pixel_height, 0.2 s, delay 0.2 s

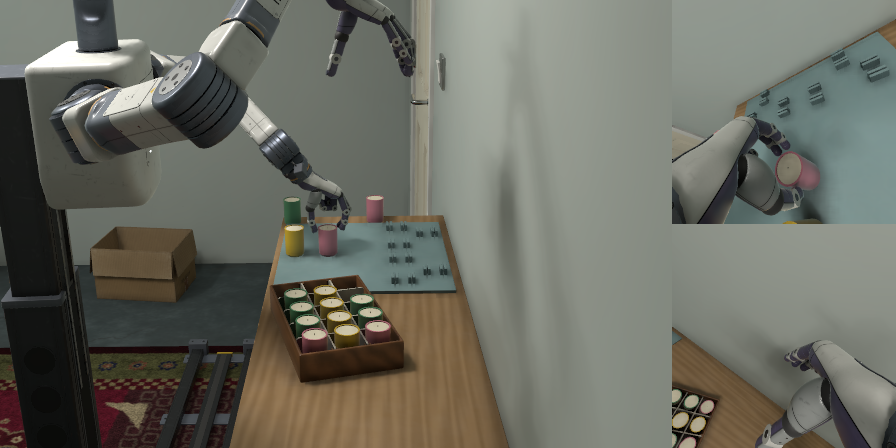R 47 236 1356, 0 100 0, 100 0 6, 96, tips 15 -12 123, 21 106 124, 4 106 125, -13 107 122, -28 104 102. L -35 705 1914, 0 100 0, -95 0 -32, 50, tips 15 -14 124, 24 -80 126, 6 -79 125, -10 -40 66, -22 -39 60. Base. Camera 786, -1 34 94, 100 2 0

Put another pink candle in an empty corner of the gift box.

R368067549 L327227073500500500487t500496500i500509500m500508500r500500500l501500500 B500500500
